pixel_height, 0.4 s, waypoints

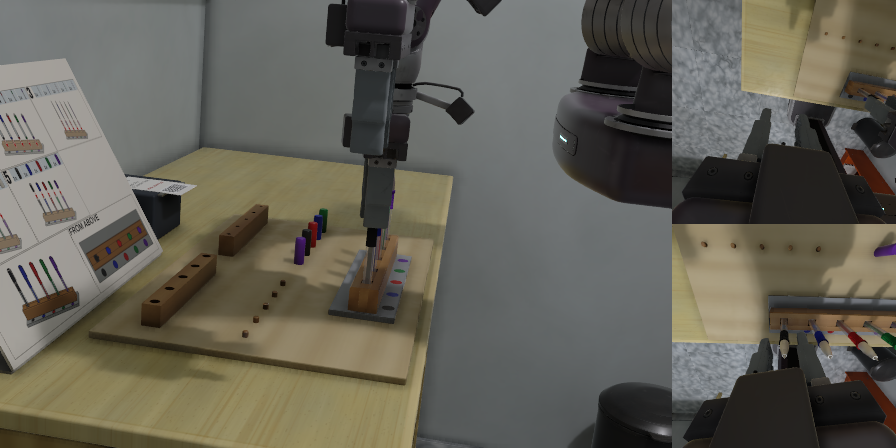R 66 235 968, 0 100 0, -5 0 100, 34. L 41 113 755, 0 100 0, 17 0 99, 34. Base. Camera 369, 2 25 97, 100 -9 0

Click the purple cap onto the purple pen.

R375197152500443500500 L370136256 B500500500
